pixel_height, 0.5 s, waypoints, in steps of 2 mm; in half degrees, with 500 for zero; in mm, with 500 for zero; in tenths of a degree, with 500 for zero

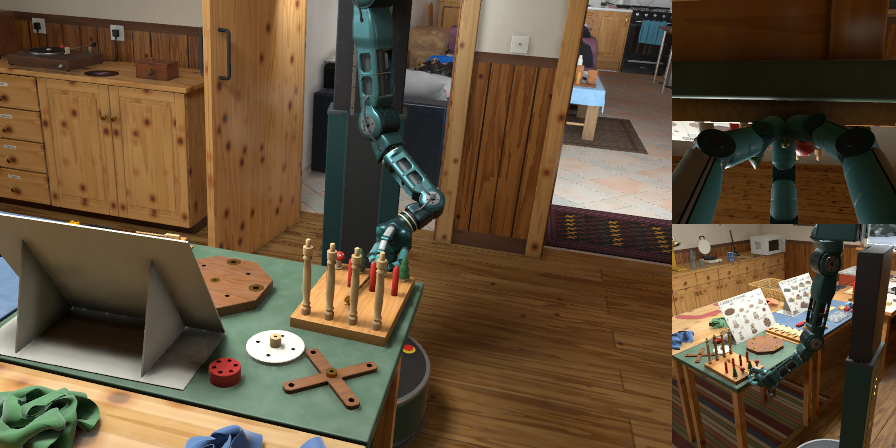R 138 694 1435, -36 26 -90, 76 -48 -44, 2, tips 0 -8 154, 9 5 153, -8 5 152. Base. Camera 1502, 2 38 92, 100 -5 0

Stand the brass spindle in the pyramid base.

R380246428514497501498t500504497i495497497m503498498 B500500500
